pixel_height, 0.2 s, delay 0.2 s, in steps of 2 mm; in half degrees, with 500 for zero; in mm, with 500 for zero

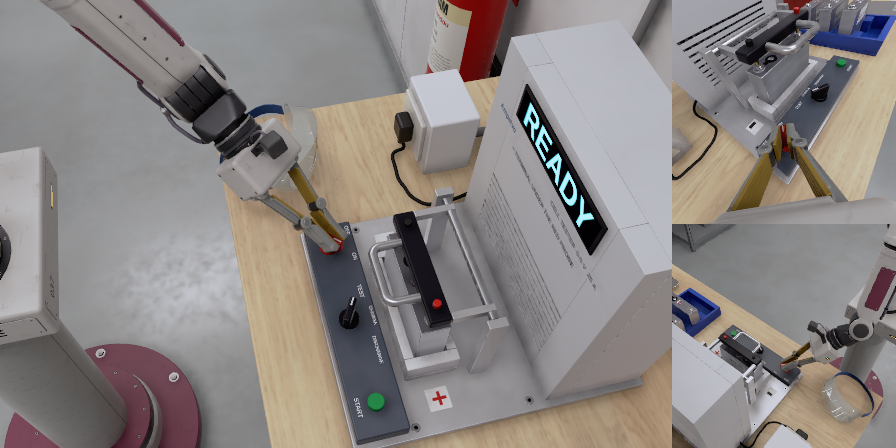R -5 801 509, 64 65 -41, -53 -1 -85, 10. Camera 1729, 0 83 55, 100 0 0

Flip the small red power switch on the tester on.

R330235464500503498526
